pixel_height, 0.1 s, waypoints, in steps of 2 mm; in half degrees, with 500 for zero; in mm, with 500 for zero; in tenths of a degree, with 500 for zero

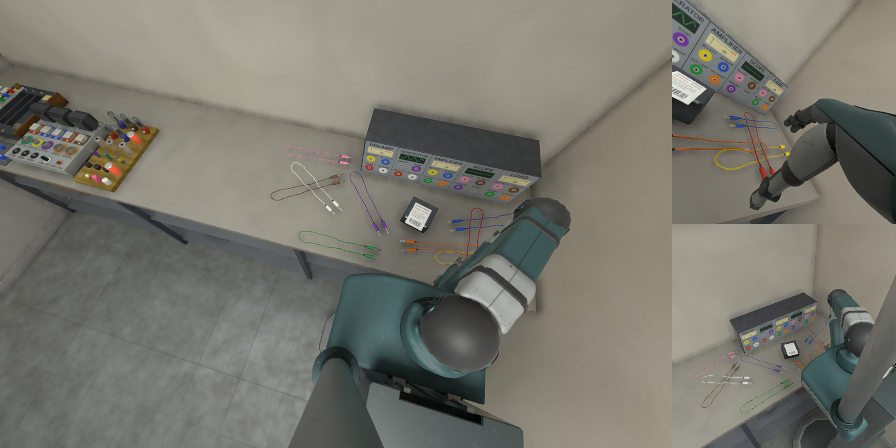R 398 886 212, 33 88 33, 68 -46 57, 96, tips 15 -12 123, 21 106 124, 4 106 125. Base. Camera 1909, 0 91 41, 100 0 0

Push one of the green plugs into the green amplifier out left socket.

R447271512500500500500 B522500500
